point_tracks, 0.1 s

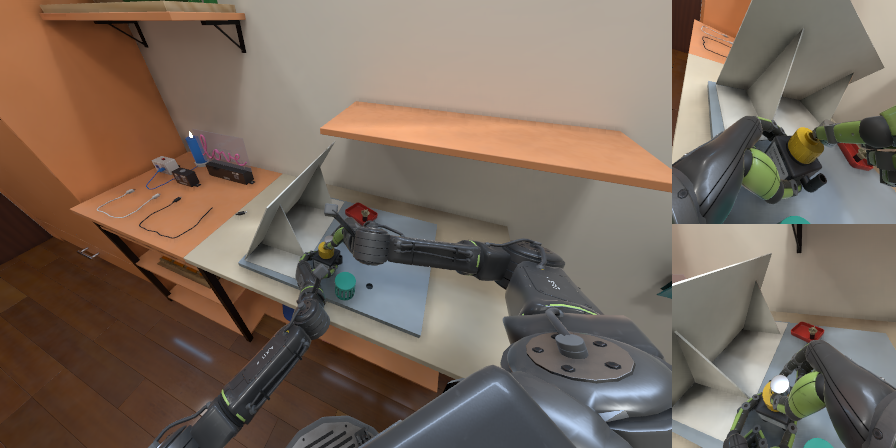R -14 46 645, -59 40 70, 40 -61 68, 14, tips 15 25 124, 15 63 125, 7 45 63, -10 43 56, -22 41 51. L -36 115 693, 52 -19 83, 83 37 -42, 60, tips 15 -11 124, 24 -86 125, 6 -85 126, -10 -43 56, -22 -42 51. Base. Head -25 42. Camera 608, 0 -74 -67
0: (357.7, 222.0, 0.560)
1: (327.5, 243.1, 0.633)
2: (332.5, 235.1, 0.657)
3: (0.015, 0.025, 0.124)
4: (0.015, 0.063, 0.125)
5: (0.007, 0.045, 0.063)
6: (-0.010, 0.043, 0.056)
7: (-0.022, 0.041, 0.051)
10: (297.7, 275.9, 0.593)
11: (334.2, 266.7, 0.676)
12: (313.1, 255.1, 0.710)
13: (0.015, -0.011, 0.124)
14: (0.024, -0.086, 0.125)
15: (0.006, -0.085, 0.126)
16: (-0.010, -0.043, 0.056)
17: (-0.022, -0.042, 0.051)
base: (0.000, 0.000, 0.000)
head: (-0.432, 0.736)

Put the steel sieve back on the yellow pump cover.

0: (352.9, 222.8, 0.568)
1: (324.7, 241.8, 0.645)
2: (327.7, 237.2, 0.659)
3: (0.017, 0.041, 0.120)
4: (0.018, 0.047, 0.120)
5: (0.007, 0.044, 0.063)
7: (-0.021, 0.041, 0.051)
10: (297.7, 275.9, 0.592)
11: (332.2, 265.5, 0.679)
12: (314.9, 256.0, 0.707)
13: (0.019, -0.057, 0.110)
14: (0.021, -0.061, 0.121)
15: (0.006, -0.061, 0.119)
16: (-0.011, -0.043, 0.056)
